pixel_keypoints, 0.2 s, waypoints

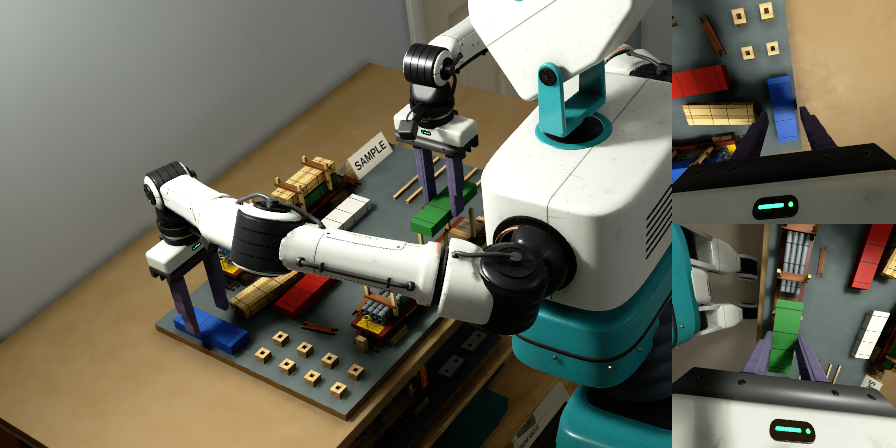R 178 -35 1815, 15 80 59, -78 -27 57, 42. L -212 148 1801, 15 80 58, -62 54 -57, 59. Base. Camera 1203, -15 -80 -58

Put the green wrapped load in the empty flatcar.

R599378501619474503594463499 L354548500
